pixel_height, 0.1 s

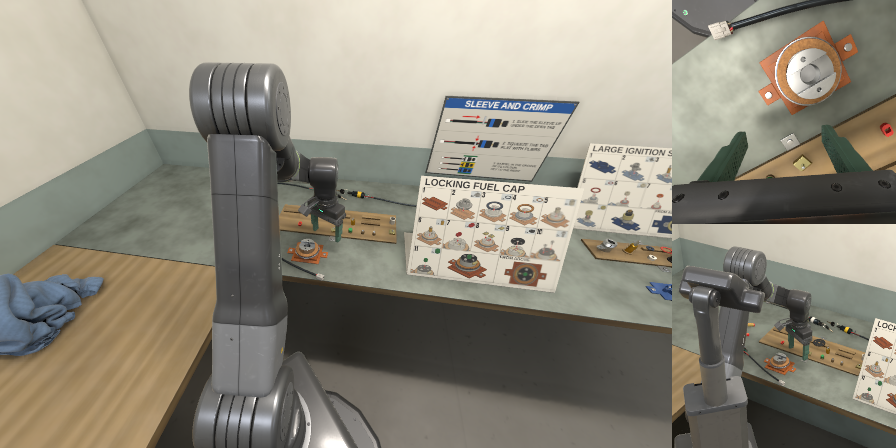R -31 576 603, 0 100 0, -82 0 58, 81. Camera 643, 0 67 75, 100 0 0

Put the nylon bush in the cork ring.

R342226067500493499460
